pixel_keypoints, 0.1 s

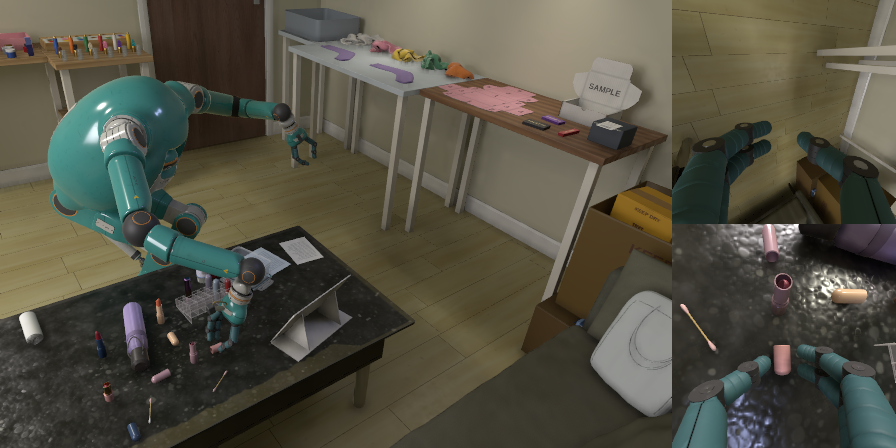R -318 318 1371, -43 84 33, -61 -54 58, 28, tips 0 -23 145, 12 22 147, -12 22 147. L -112 -274 2125, 43 70 56, 77 -61 17, 27, tips 0 23 145, 12 -21 146, -12 -21 146. Base. Camera 1438, 6 -86 -51

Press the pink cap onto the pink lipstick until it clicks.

R399625504386684506379670502t500500500i500500500m500500500 L459367500478395500467407499t500501499i500500500m500500500 B500500500
